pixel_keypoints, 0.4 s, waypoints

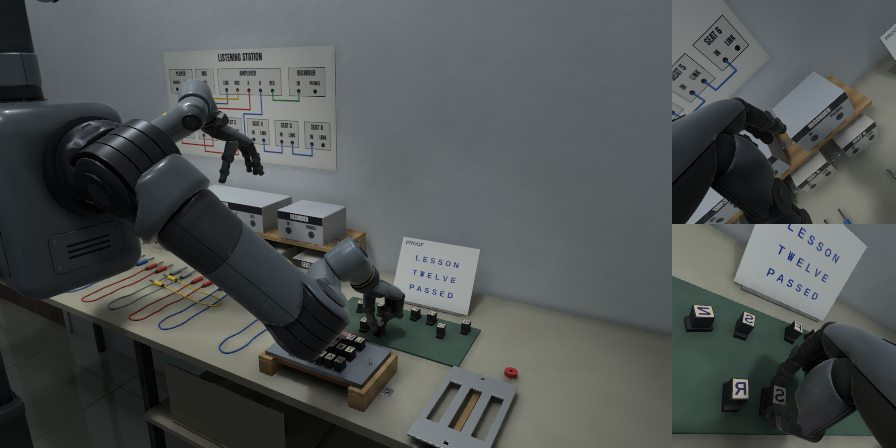R 105 230 1117, 1 95 32, 83 -18 52, 7, tips 17 29 123, 25 61 125, 6 44 73, -13 40 65. L -245 -128 1240, 1 95 31, -61 25 -75, 96, tips 17 13 122, 29 -106 123, 6 -107 125, -18 -107 121. Base. Camera 607, -1 -95 -31

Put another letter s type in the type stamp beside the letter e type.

R540549482537624482545621478t501505499i500494499m500500496r500500496 L401354500 B500500500
